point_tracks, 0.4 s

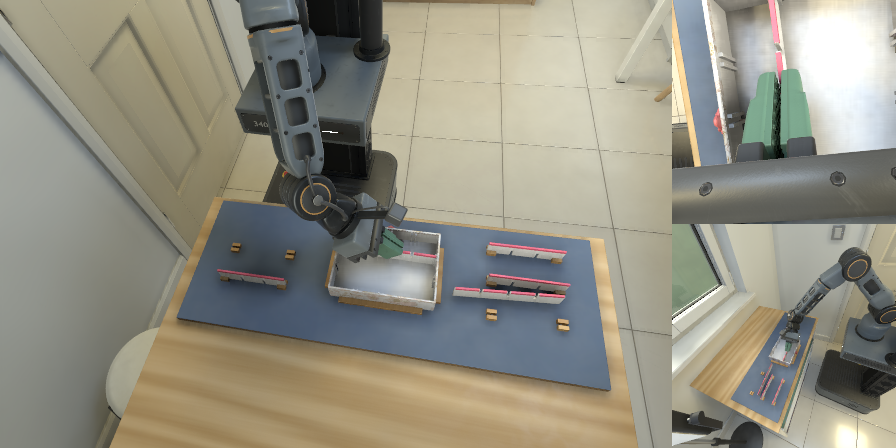R 94 42 711, 73 47 50, -19 84 -51, 2. Base. Camera 684, -9 -53 -84
0: (339.1, 214.1, 0.652)
1: (390.3, 241.7, 0.717)
2: (388.7, 253.0, 0.706)
base: (0.000, 0.000, 0.000)

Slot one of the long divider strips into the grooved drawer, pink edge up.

0: (337.3, 216.5, 0.659)
1: (390.0, 243.4, 0.720)
2: (388.5, 253.7, 0.710)
